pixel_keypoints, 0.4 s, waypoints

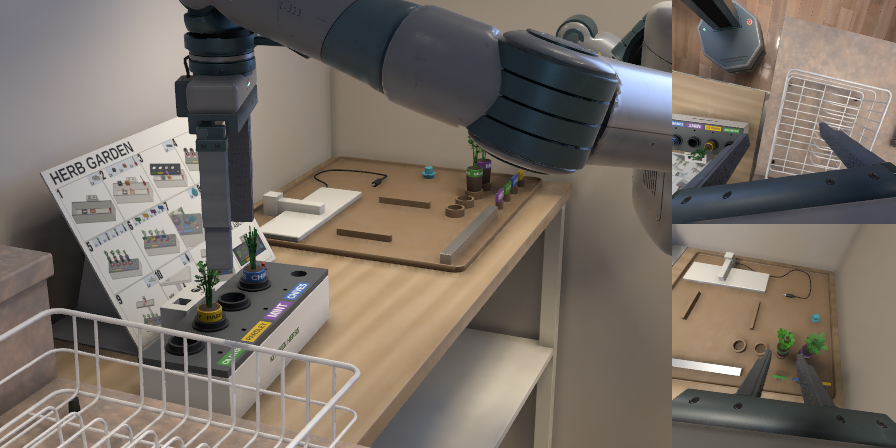R 332 -177 2177, -50 71 50, 41 -31 86, 45. L -106 8 1085, 2 94 33, -7 33 -94, 128. Base. Camera 697, -2 -94 -33

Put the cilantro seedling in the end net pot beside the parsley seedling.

R673348518635419518643407517 L389338500 B500500500
